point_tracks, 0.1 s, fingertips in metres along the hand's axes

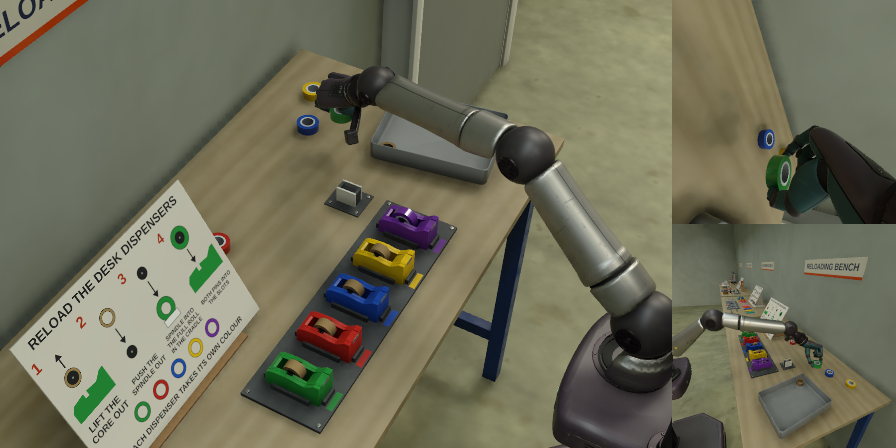R 10 -239 2114, 21 19 96, -93 -26 25, 28, tips 15 17 124, 15 76 125, 6 45 63, -10 43 56, -22 42 51. Base. Camera 1440, 0 -70 -72
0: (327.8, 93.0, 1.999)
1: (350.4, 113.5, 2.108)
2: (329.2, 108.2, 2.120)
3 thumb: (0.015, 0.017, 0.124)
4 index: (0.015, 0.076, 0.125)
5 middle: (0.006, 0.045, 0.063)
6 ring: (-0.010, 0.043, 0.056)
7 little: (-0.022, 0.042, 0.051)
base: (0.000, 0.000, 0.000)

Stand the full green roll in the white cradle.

0: (330.9, 90.3, 1.989)
1: (347.5, 116.9, 2.097)
2: (333.1, 113.0, 2.106)
3 thumb: (0.016, 0.032, 0.122)
4 index: (0.016, 0.061, 0.123)
